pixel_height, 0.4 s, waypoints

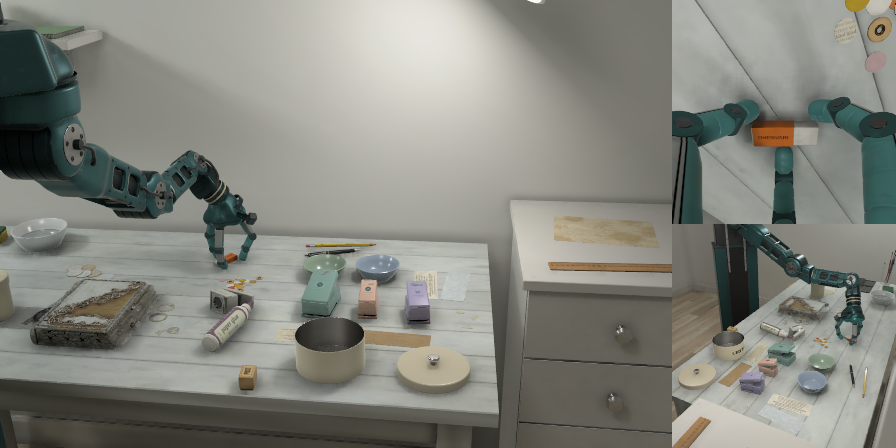R -276 733 1638, 0 100 0, -93 0 -35, 50, tips 0 -34 152, 29 16 152, -28 16 152. Camera 749, -1 37 93, 100 3 0

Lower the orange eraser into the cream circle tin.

R227257015500500500492t500504500i496498500m504498500
